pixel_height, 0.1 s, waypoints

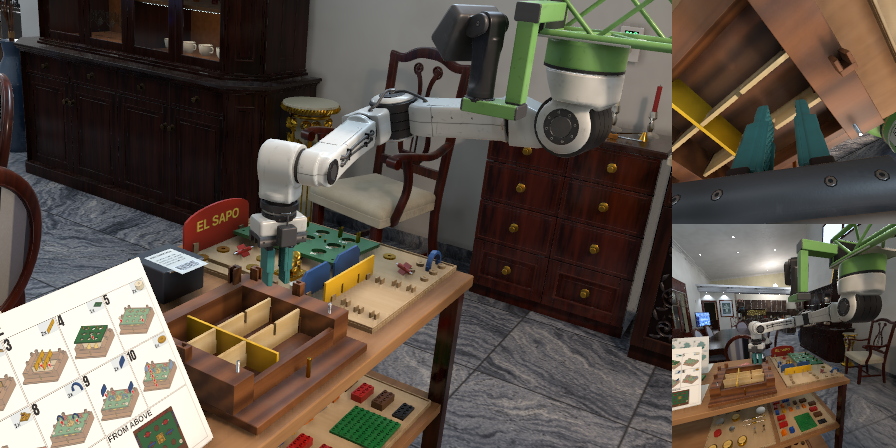R -68 582 1268, 0 100 0, 87 0 49, 24. Base. Camera 720, 3 35 94, 100 -8 0

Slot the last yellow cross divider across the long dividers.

R287268138500518500500 B500499500
